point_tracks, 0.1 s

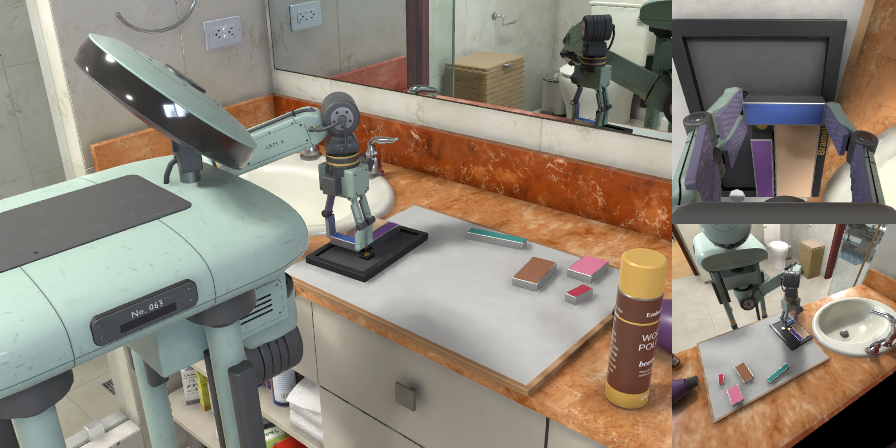R 22 21 1427, 6 91 42, -78 -22 59, 70. Base. Camera 673, -6 -91 -42
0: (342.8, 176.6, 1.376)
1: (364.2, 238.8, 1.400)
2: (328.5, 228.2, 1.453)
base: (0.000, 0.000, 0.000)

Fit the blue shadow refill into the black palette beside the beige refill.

0: (342.9, 179.5, 1.379)
1: (362.8, 241.1, 1.405)
2: (330.1, 231.3, 1.453)
